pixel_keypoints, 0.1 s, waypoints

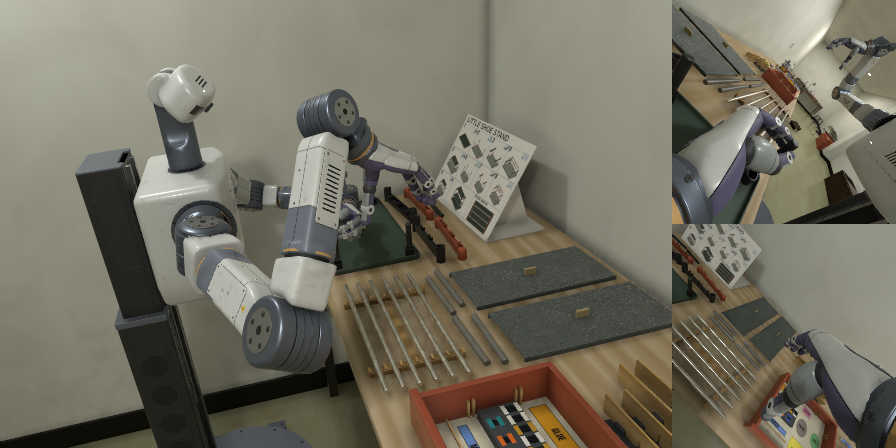R 102 -29 953, 16 87 46, 86 -35 37, 96, tips 15 -12 123, 21 106 124, 4 106 125, -13 107 122, -28 104 102. L -1 22 1492, -60 48 -65, -79 -18 59, 11, tips 15 -34 124, 24 -60 126, 7 -60 125, -10 -42 56, -22 -42 51. Base. Camera 1572, -11 -90 -42

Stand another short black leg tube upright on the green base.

R549376500529491500584457500 L524484504496514503502517507t502482493i498510497m499508496r500501500l501501501 B500500500
